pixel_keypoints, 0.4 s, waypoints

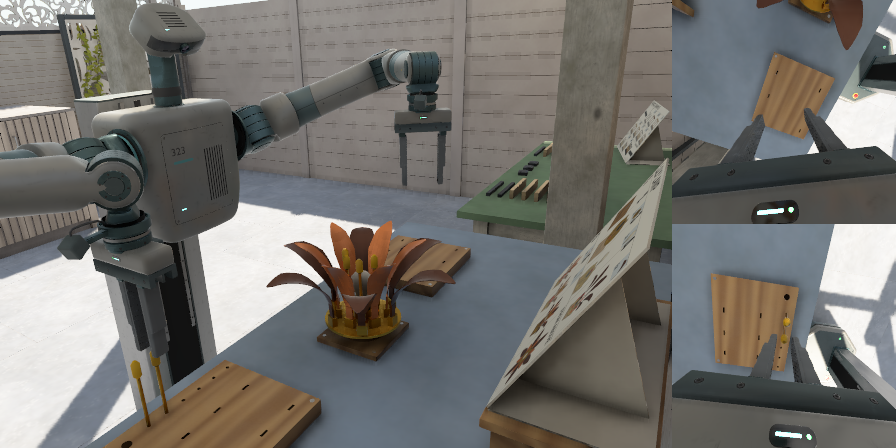R -281 182 767, 6 94 35, -83 -14 54, 26. L 209 -109 1225, 6 94 34, -100 3 8, 73. Base. Camera 578, -5 -94 -34

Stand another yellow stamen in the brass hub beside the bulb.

R303594511329704510310691510 L585358500 B500500500
